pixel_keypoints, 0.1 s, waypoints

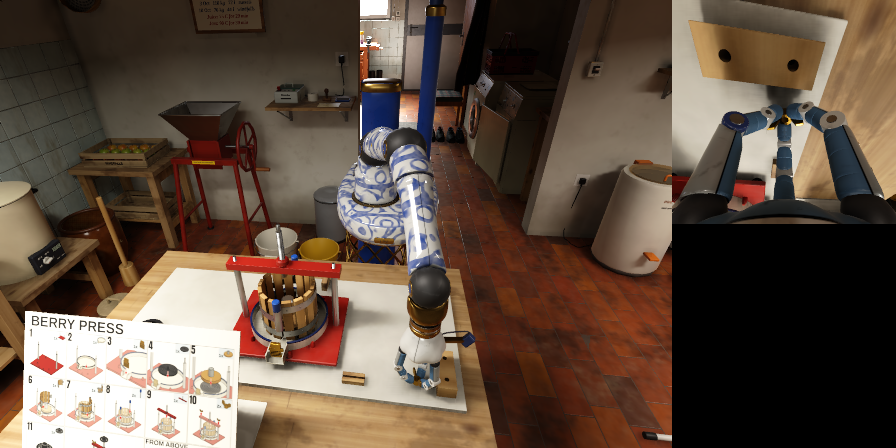R 179 331 806, 4 86 51, -52 46 -72, 10, tips 0 -10 146, 11 6 146, -14 9 147. Base. Camera 1545, -3 -86 -52

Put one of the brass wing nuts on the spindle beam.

R565609494561666492562677497t500511494i486496493m516489490 B500500500
